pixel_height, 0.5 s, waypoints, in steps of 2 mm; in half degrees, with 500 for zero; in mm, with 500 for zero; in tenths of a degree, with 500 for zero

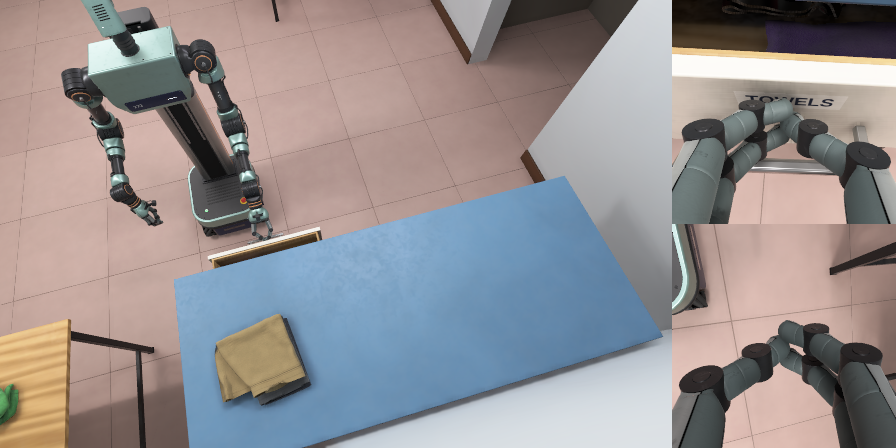R -931 1631 748, 29 94 -18, 20 -24 -95, 0, tips 0 -5 144, 12 4 147, -12 3 147. L -375 1554 616, 21 60 -77, -97 0 -26, 0, tips 0 6 144, 12 -2 143, -12 -2 146. Base. Camera 2301, -3 91 40, 100 4 0

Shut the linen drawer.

R158221334500500500500i500499500m500498499 L266247374503501501500t500499500i500499502m500500500 B500500500
